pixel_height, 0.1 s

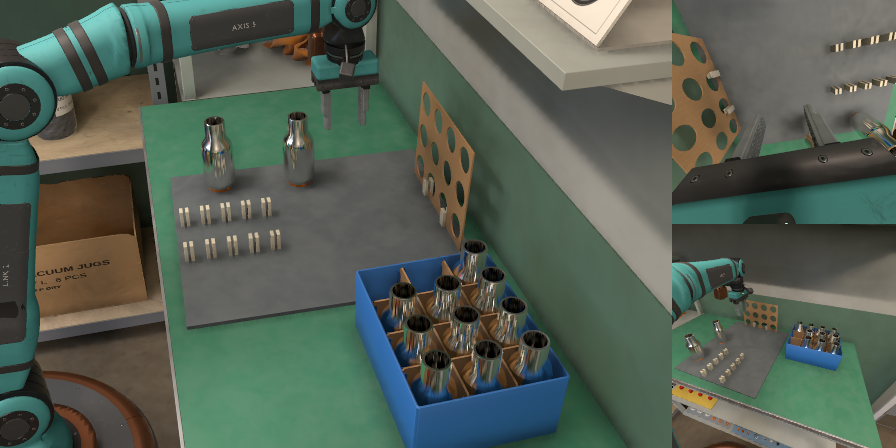R 16 707 1290, 0 100 -1, -97 0 -26, 54. Base. Camera 937, 0 59 81, 100 0 0

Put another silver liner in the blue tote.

R314104218501500500500 B500500500
